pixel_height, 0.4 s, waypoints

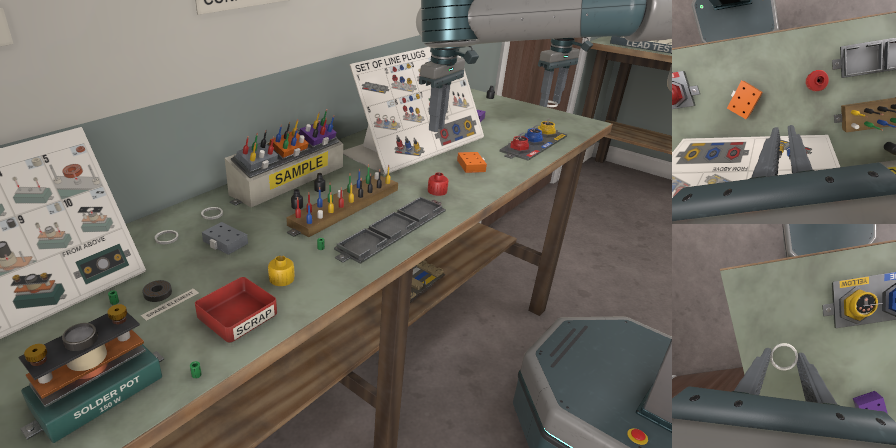R 710 592 1774, 0 100 0, -87 0 -49, 49. L 265 523 1370, 0 100 0, -70 0 -72, 16. Base. Camera 651, 0 52 86, 100 0 0

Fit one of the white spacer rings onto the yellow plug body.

R550107087500469500498 L436125127500500500500 B500500500
